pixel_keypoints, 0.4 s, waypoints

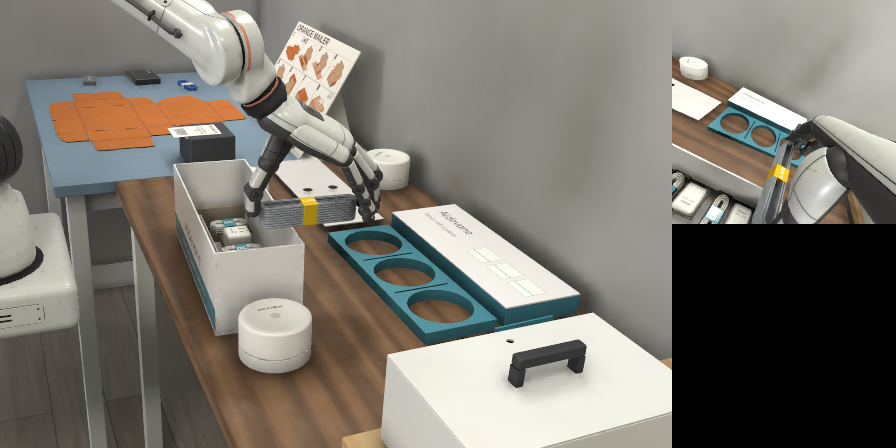R -41 -29 1202, -8 85 52, 96 -7 27, 136, tips 22 -19 171, 30 154 173, 6 152 175, -17 149 172, -39 144 147. Base. Camera 655, 5 -91 -41

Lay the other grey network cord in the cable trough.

R455347543405462521482435560t500503500i500495502m500500500r500501500l499503498 B500500500
